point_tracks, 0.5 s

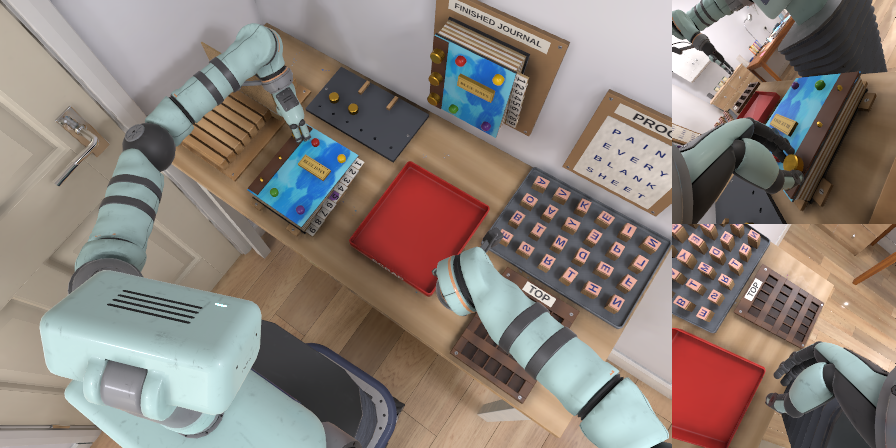R 177 95 871, -30 -28 91, 47 79 39, 19, tips 12 24 104, 20 55 105, 5 56 105. L -84 -200 1130, 12 37 92, -55 -75 37, 20, tips 13 -22 105, 20 -54 105, 5 -54 106. Base. Camera 1029, -12 -36 -92
0: (480.0, 310.3, 0.761)
1: (435.8, 270.8, 0.863)
2: (445.0, 288.2, 0.879)
3: (0.012, 0.024, 0.104)
4: (0.020, 0.055, 0.105)
5: (0.005, 0.056, 0.105)
10: (284.8, 98.9, 1.019)
11: (291.4, 125.1, 1.137)
12: (301.1, 137.5, 1.122)
13: (0.013, -0.022, 0.105)
14: (0.020, -0.054, 0.105)
15: (0.005, -0.054, 0.106)
base: (0.000, 0.000, 0.000)

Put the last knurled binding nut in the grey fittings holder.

0: (478.7, 310.1, 0.761)
1: (434.6, 270.4, 0.863)
2: (444.0, 288.1, 0.879)
3: (0.012, 0.023, 0.104)
4: (0.020, 0.056, 0.106)
10: (283.6, 98.4, 1.019)
11: (290.4, 131.6, 1.131)
12: (300.1, 130.1, 1.129)
13: (0.014, -0.037, 0.100)
14: (0.019, -0.047, 0.103)
15: (0.005, -0.047, 0.102)
base: (0.000, 0.000, -0.001)
